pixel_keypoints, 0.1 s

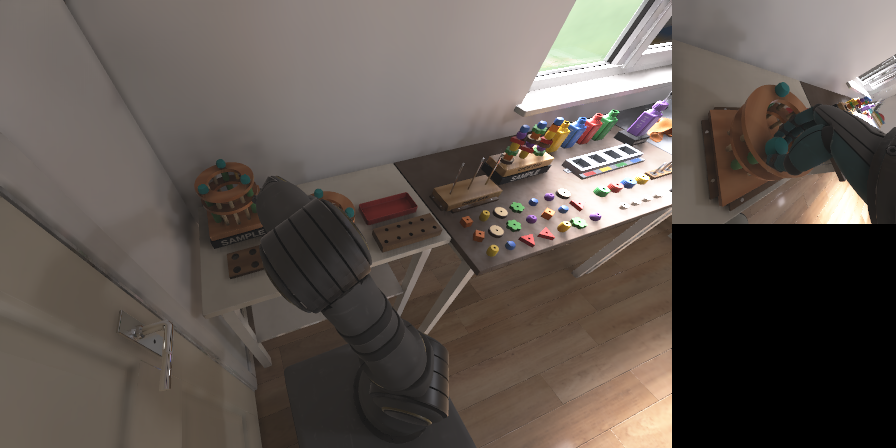R -75 -8 756, -2 65 76, 55 -63 55, 20, tips 12 22 104, 20 55 105, 5 54 104. Base. Camera 742, 0 -64 -76

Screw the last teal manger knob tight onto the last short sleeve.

R468446498468496510475493488t504512497i499491497m500496499 B500500500
